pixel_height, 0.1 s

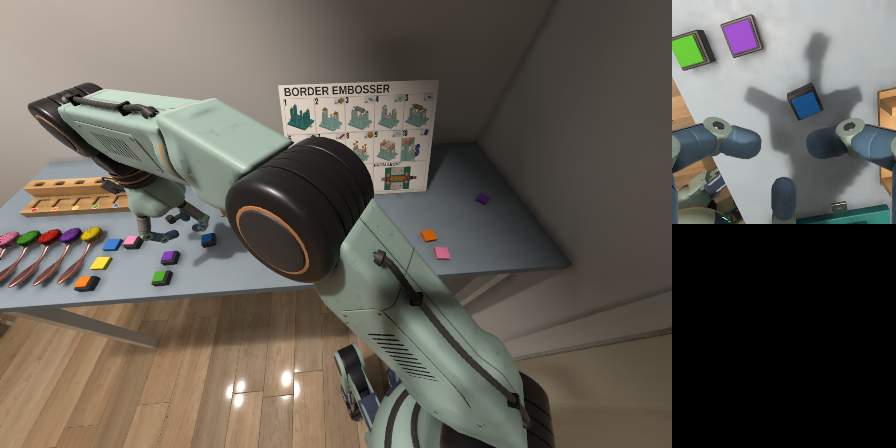R -335 410 297, 0 100 1, 63 -1 78, 35, tips 0 -26 132, 22 13 132, -22 13 132. Base. Camera 507, 0 80 60, 100 0 0

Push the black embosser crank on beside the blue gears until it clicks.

R186227098500500500501t500500500i500500500m499500500 B509506500
